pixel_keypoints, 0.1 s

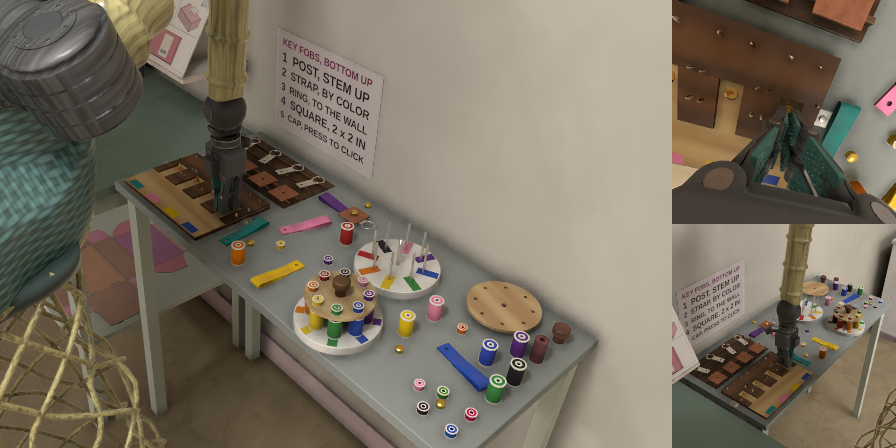R -243 -46 1561, -7 82 57, 69 45 -57, 4. Base. Camera 905, 7 -82 -57

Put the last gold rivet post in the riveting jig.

R390398500387463502395473498 B500500500
